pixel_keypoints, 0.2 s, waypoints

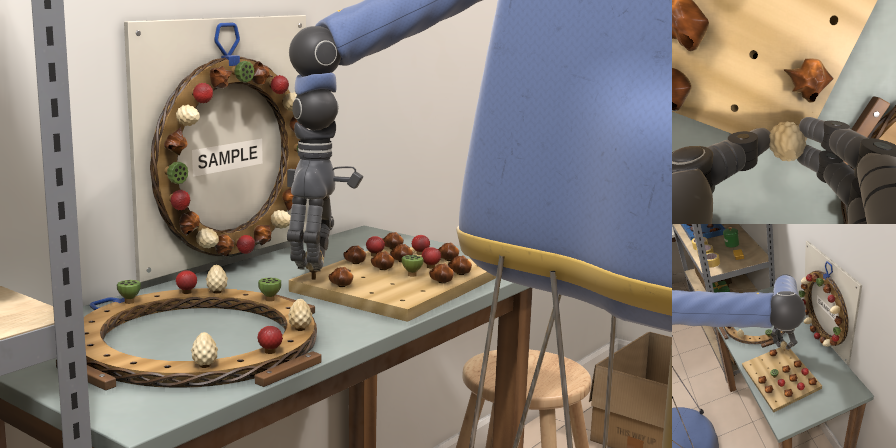R -39 56 1725, -1 97 22, -30 21 -93, 25, tips 0 -23 176, 15 24 178, -15 24 178. Base. Camera 546, 0 -97 -25

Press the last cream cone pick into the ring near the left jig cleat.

R478434498479529494474535502t500514495i500487496m500488496 B500500500
